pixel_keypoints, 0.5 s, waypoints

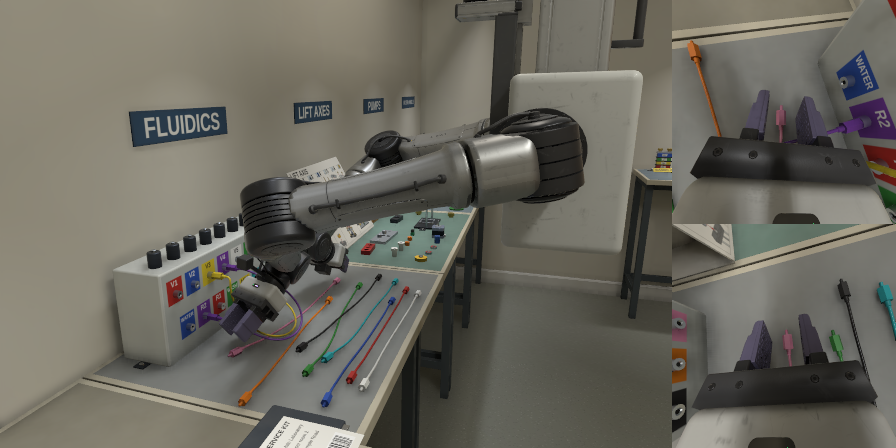R 2 105 1337, 35 36 87, 91 9 -41, 36. L -195 203 974, -55 72 -43, -72 -15 67, 36. Base. Camera 494, -2 -97 -25

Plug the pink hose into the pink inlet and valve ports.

R483540501 L436589502391653502408665502 B500500500
